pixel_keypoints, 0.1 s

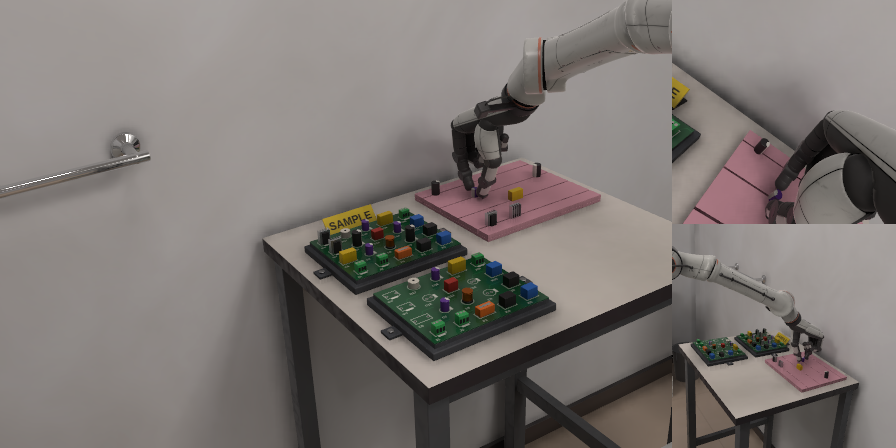R 259 -73 1499, 5 88 48, -49 -39 77, 4, tips 21 48 176, 22 85 178, 9 62 106, -14 57 94, -30 55 85. Base. Camera 654, -8 -89 -44

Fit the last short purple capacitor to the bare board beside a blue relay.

R640349500641442501635437499t500503500i500498500m500500500r500500500l500500500 B500500500
